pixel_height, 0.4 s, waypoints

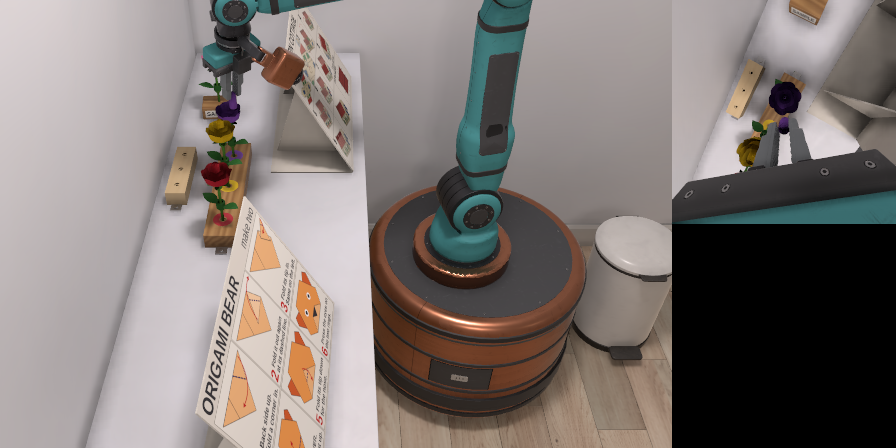R -218 821 1317, -11 99 13, 75 0 66, 15. Base. Camera 1048, 0 67 74, 100 0 0

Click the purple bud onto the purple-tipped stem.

R226088218501500501486 B500499500
